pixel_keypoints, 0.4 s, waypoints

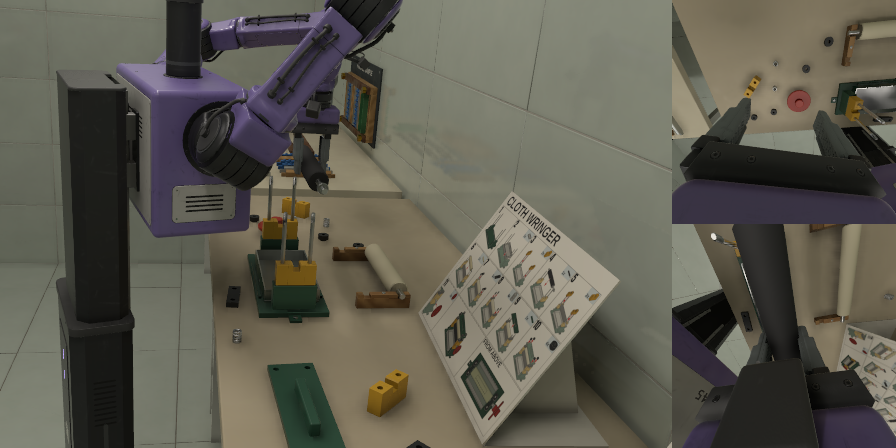R -52 -113 1401, -8 94 33, 98 1 20, 39. L -30 -270 1736, -8 94 32, -8 31 -95, 89. Base. Camera 605, 8 -94 -32

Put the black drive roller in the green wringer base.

R461332495453422498463422492 L491262500 B500500500
